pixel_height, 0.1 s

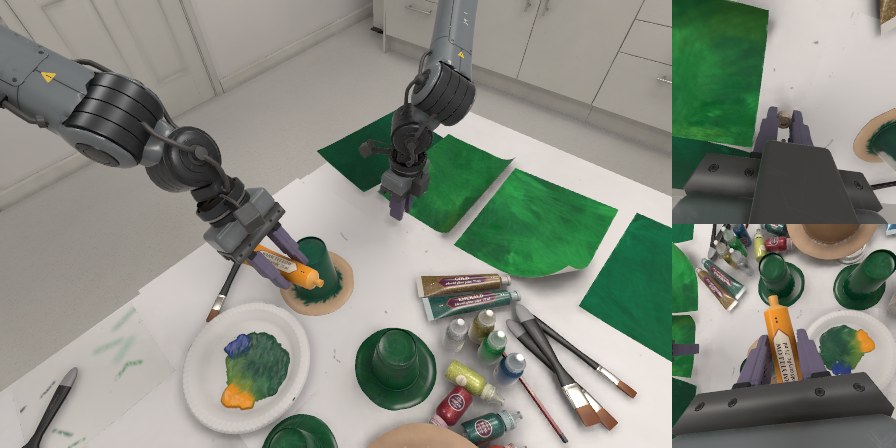R -111 456 292, 47 86 -22, -56 10 -82, 34. L 86 610 527, -5 100 -1, -68 -4 -73, 19. Base. Camera 659, -7 77 63, 100 9 0

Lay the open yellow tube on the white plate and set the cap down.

R264287197502517505497 L399215029501503495492 B500500500
